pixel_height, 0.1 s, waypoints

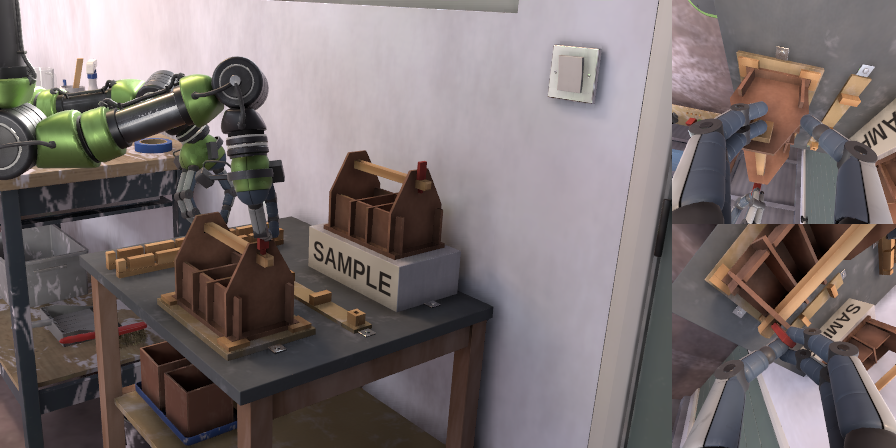R -97 360 1086, 15 89 42, -3 -42 91, 0, tips 0 -4 144, 12 11 146, -12 0 143. L -219 401 1289, 16 93 -33, 75 10 65, 36, tips 0 27 146, 12 -26 146, -12 -26 146. Base. Camera 553, 1 30 95, 100 -3 0

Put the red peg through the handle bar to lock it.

R264237182499500499501t500519490i500475486m500489494 L210215152500500500499t500500500i500500500m500500500 B500500500
